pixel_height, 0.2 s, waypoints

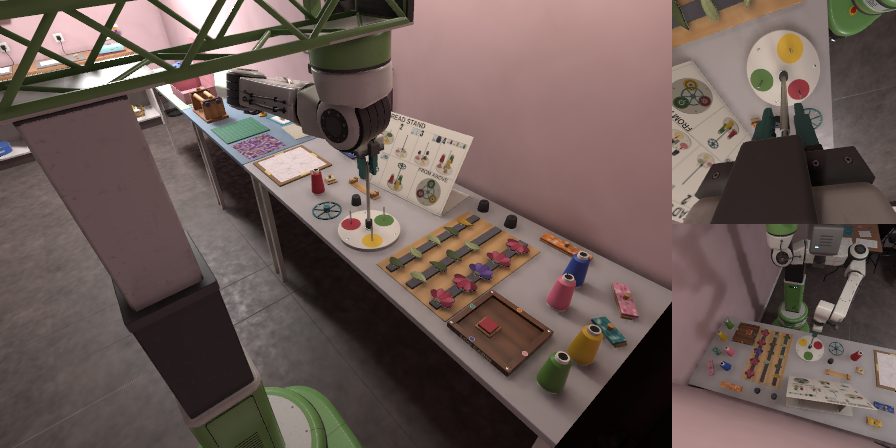R 55 607 1042, 0 100 0, -86 0 -51, 29. Base. Camera 851, -5 61 79, 100 8 0

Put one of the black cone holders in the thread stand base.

R367166263500500500528 B500500500
